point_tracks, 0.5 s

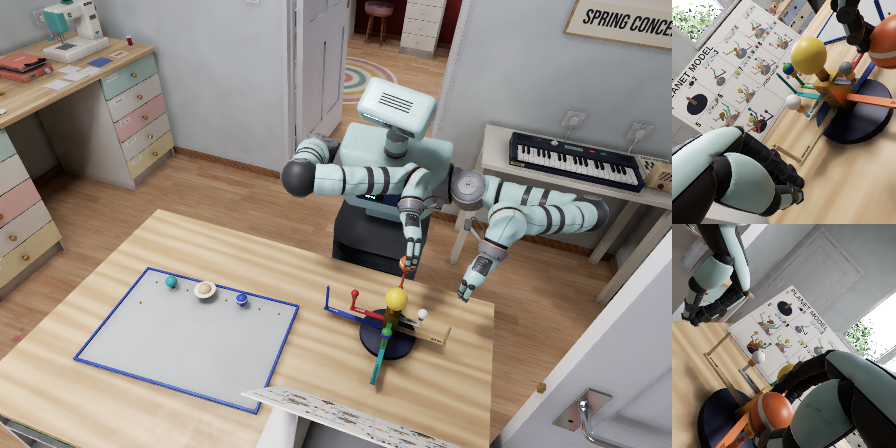R 180 89 1007, -11 92 37, -10 36 -93, 32, tips 13 16 104, 20 61 106, 5 62 105. L 306 170 973, -7 74 67, 56 -53 64, 0, tips 13 -35 104, 20 -42 105, 5 -41 105. Base. Camera 888, 7 -74 -67
0: (417.0, 214.0, 0.963)
1: (407.2, 254.6, 1.031)
2: (408.6, 264.0, 0.983)
3: (0.013, 0.016, 0.104)
4: (0.020, 0.061, 0.106)
5: (0.005, 0.062, 0.105)
10: (478.7, 260.3, 0.893)
11: (464.8, 291.8, 0.980)
12: (461.9, 297.2, 0.967)
13: (0.013, -0.035, 0.104)
14: (0.020, -0.042, 0.105)
15: (0.005, -0.041, 0.105)
base: (0.000, 0.000, 0.000)

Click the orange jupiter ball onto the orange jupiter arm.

0: (417.9, 215.3, 0.968)
1: (406.6, 256.7, 1.030)
2: (407.6, 263.4, 0.995)
3: (0.014, 0.030, 0.102)
4: (0.019, 0.055, 0.104)
5: (0.005, 0.056, 0.103)
10: (478.6, 260.3, 0.893)
11: (464.8, 291.7, 0.980)
12: (461.7, 297.2, 0.967)
13: (0.013, -0.038, 0.103)
14: (0.019, -0.040, 0.104)
15: (0.005, -0.039, 0.104)
